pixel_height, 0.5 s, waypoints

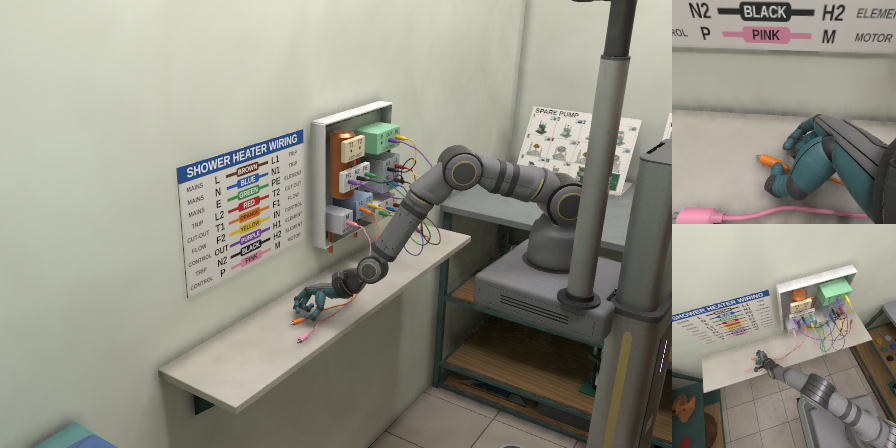R -81 821 1464, -53 73 -42, -62 0 79, 12, tips 14 22 90, 14 57 92, 5 37 62. Base. Camera 835, 0 37 93, 100 -1 0

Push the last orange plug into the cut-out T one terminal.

R297323000500503501501t500500500i500500500m501500501 B500500500
